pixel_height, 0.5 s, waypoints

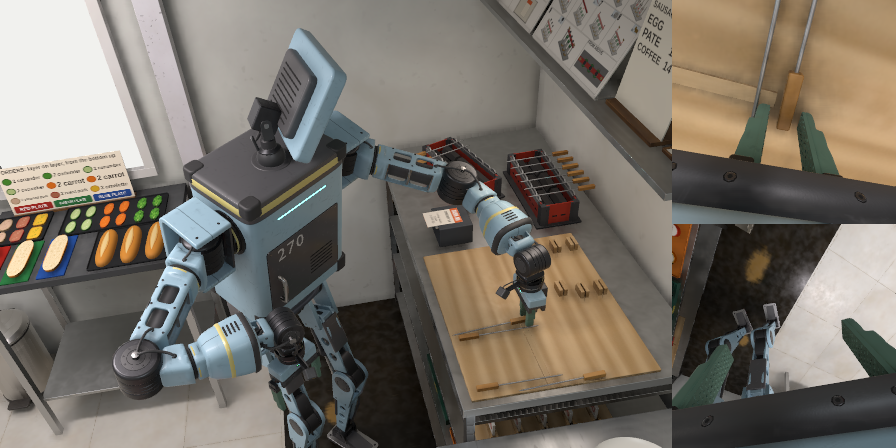R -232 1203 944, 0 100 0, -67 0 -74, 110. L 371 1311 1212, 0 100 1, -15 -1 99, 29. Base. Camera 1337, -7 61 79, 99 12 0

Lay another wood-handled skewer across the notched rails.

R298387134 L525316024500501500473 B500500500
